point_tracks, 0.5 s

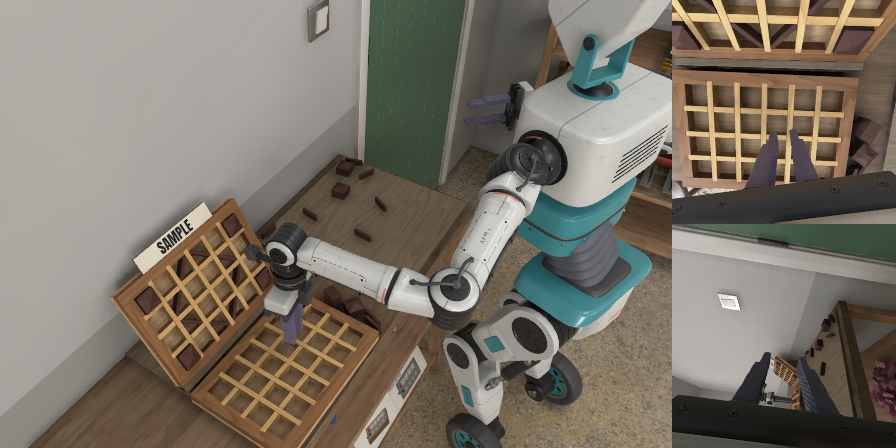R 370 -305 1610, -97 17 -18, 0 73 69, 45. L -89 226 1218, -1 73 68, 38 -63 68, 20. Base. Camera 1070, 0 -73 -68
0: (509.6, 106.2, 1.631)
1: (471.4, 101.6, 1.588)
2: (467.7, 121.9, 1.632)
10: (289.7, 293.8, 1.137)
11: (296.5, 324.3, 1.232)
12: (288.3, 338.8, 1.205)
base: (0.000, 0.000, 0.000)

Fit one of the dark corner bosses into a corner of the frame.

0: (509.6, 106.3, 1.631)
1: (471.4, 101.7, 1.588)
2: (467.7, 121.9, 1.632)
10: (322.2, 271.9, 1.175)
11: (323.6, 297.2, 1.282)
12: (323.0, 322.6, 1.232)
